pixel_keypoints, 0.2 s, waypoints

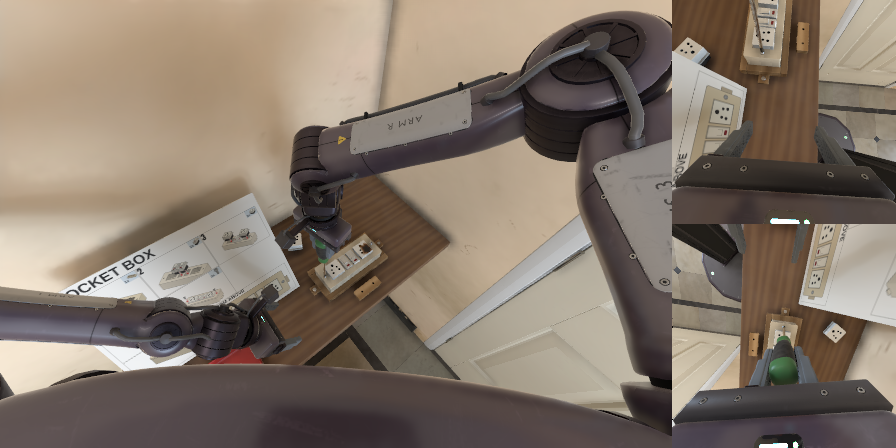R -28 53 648, -1 54 84, -78 -53 33, 29. L -120 228 669, 39 23 89, 61 66 -44, 88. Base. Head 4 57. Camera 776, 0 -55 -84

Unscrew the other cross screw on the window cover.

R484489504491535514482533492 L414653500 B500500500
